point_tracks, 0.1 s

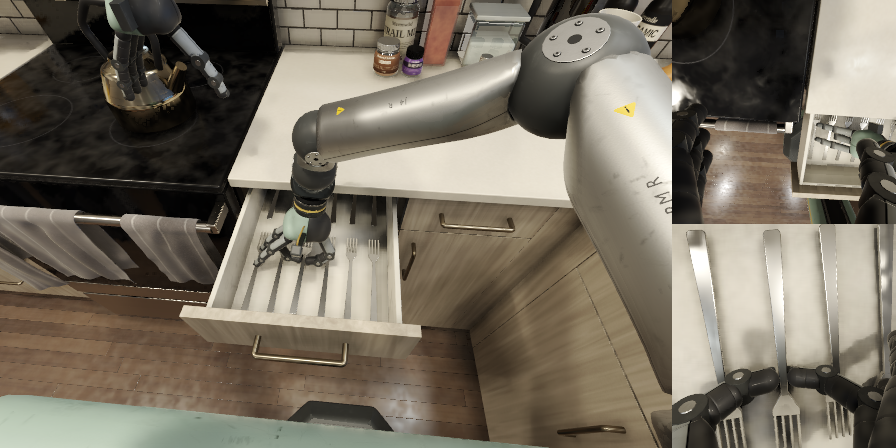R -71 83 646, -15 76 63, -98 -17 -3, 6, tips 0 -13 129, 23 91 138, 0 10 131, -23 90 138. L -266 -230 503, 0 61 79, 100 7 -5, 126, tips 0 76 145, 23 -74 147, 0 -74 147, -23 -74 147. Camera 572, 0 -61 -79
0: (307.2, 218.6, 0.571)
1: (307.8, 262.8, 0.646)
2: (295.8, 260.8, 0.646)
3: (0.000, -0.013, 0.129)
4: (0.023, 0.091, 0.138)
5: (0.000, 0.010, 0.131)
6: (-0.023, 0.090, 0.138)
10: (138.4, -1.3, 0.407)
11: (218.4, 87.0, 0.499)
12: (133.5, 83.1, 0.506)
13: (0.000, 0.076, 0.145)
14: (0.023, -0.074, 0.147)
15: (0.000, -0.074, 0.147)
16: (-0.023, -0.074, 0.147)

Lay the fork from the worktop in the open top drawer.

0: (307.5, 220.6, 0.575)
1: (306.7, 263.9, 0.651)
2: (297.5, 262.3, 0.651)
3: (0.000, -0.011, 0.128)
5: (0.000, 0.007, 0.129)
6: (-0.023, 0.091, 0.138)
10: (138.3, -1.4, 0.407)
11: (218.3, 87.0, 0.499)
12: (133.3, 83.1, 0.506)
